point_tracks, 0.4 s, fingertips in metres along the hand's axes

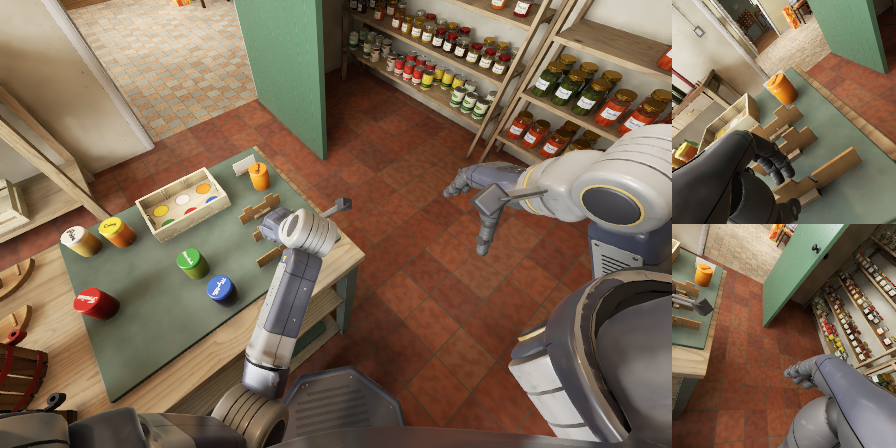R 215 -11 466, 0 56 83, -18 -81 55, 96, tips 15 -12 123, 21 106 124, 4 106 125, -13 107 122, -28 104 102. L -115 34 689, -6 50 86, 64 68 -35, 22, tips 15 -29 124, 24 -65 125, 6 -65 125, -10 -40 66, -22 -39 60. Base. Camera 1429, 0 -56 -83
0: (500.5, 162.9, 0.366)
1: (481.6, 246.9, 0.434)
2: (450.9, 190.3, 0.498)
3 thumb: (0.015, -0.012, 0.123)
4 index: (0.021, 0.106, 0.124)
5 middle: (0.004, 0.106, 0.125)
6 ring: (-0.013, 0.107, 0.122)
7 little: (-0.028, 0.104, 0.102)
10: (283.2, 210.5, 0.585)
11: (293.1, 243.0, 0.681)
12: (283.2, 231.2, 0.696)
13 thumb: (0.015, -0.029, 0.124)
14 index: (0.024, -0.065, 0.125)
15 middle: (0.006, -0.065, 0.125)
16 ring: (-0.010, -0.040, 0.066)
17 little: (-0.022, -0.039, 0.060)
base: (0.000, 0.000, 0.000)

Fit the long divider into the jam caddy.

0: (500.4, 163.1, 0.366)
1: (481.5, 246.9, 0.434)
2: (450.9, 190.3, 0.498)
10: (283.1, 210.5, 0.585)
11: (291.3, 240.9, 0.684)
12: (284.9, 233.3, 0.693)
13 thumb: (0.015, -0.036, 0.124)
14 index: (0.024, -0.056, 0.125)
15 middle: (0.006, -0.058, 0.125)
17 little: (-0.021, -0.039, 0.060)
